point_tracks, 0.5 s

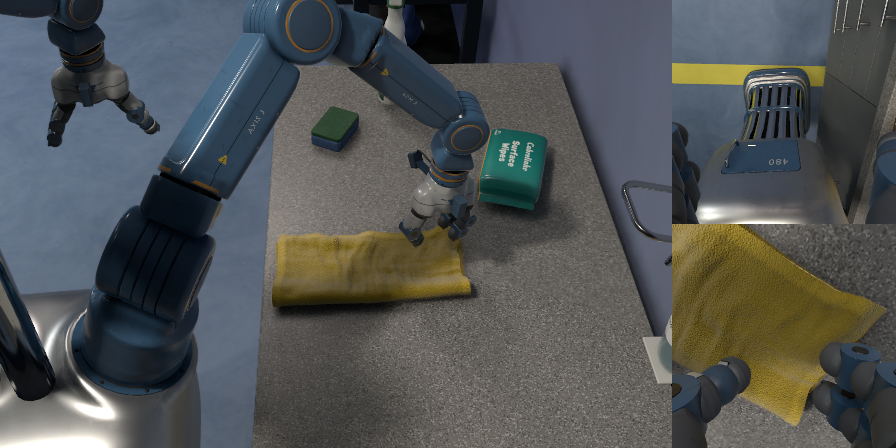R 160 8 1332, -10 71 70, 87 -28 41, 42, tips 0 -33 116, 15 32 117, -15 31 117. L -358 -150 1247, 1 71 71, 100 -7 6, 115, tips 0 72 116, 15 -71 117, -15 -71 117. Camera 1036, -1 -71 -71
0: (447.4, 172.6, 1.248)
1: (417.6, 233.5, 1.319)
2: (448.7, 222.6, 1.344)
3: (0.000, -0.033, 0.116)
4: (0.015, 0.032, 0.117)
5: (-0.015, 0.031, 0.117)
10: (83.1, 58.1, 1.162)
11: (145.4, 121.8, 1.252)
12: (56.1, 127.8, 1.243)
13: (0.000, 0.072, 0.116)
14: (0.015, -0.071, 0.117)
15: (-0.015, -0.071, 0.117)

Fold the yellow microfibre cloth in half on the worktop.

0: (402.6, 171.4, 1.238)
1: (390.9, 240.2, 1.302)
2: (401.2, 214.7, 1.344)
10: (83.1, 58.3, 1.162)
11: (145.5, 122.0, 1.251)
12: (56.1, 128.0, 1.243)
